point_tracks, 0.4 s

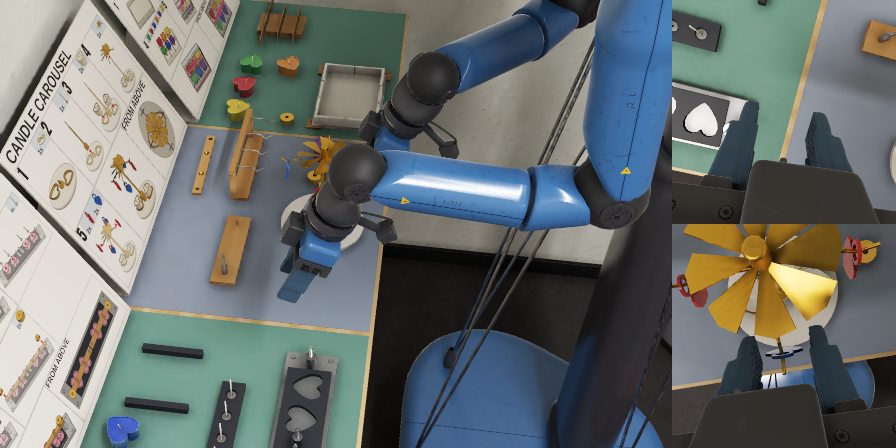R 40 -77 1521, -45 60 67, 12 -70 70, 40. L -64 79 1340, -41 64 66, 4 -71 71, 40. Base. Camera 1954, 3 -71 -70
0: (397.0, 124.6, 1.440)
1: (358.2, 187.1, 1.499)
2: (362.0, 162.3, 1.542)
10: (323.9, 224.7, 1.262)
11: (291.3, 263.2, 1.361)
12: (288.4, 295.0, 1.319)
base: (0.000, 0.000, 0.000)

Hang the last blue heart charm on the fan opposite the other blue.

0: (420.6, 105.6, 1.437)
1: (380.6, 174.4, 1.485)
2: (387.3, 144.3, 1.544)
10: (324.1, 224.4, 1.262)
11: (291.5, 262.9, 1.361)
12: (288.6, 294.7, 1.319)
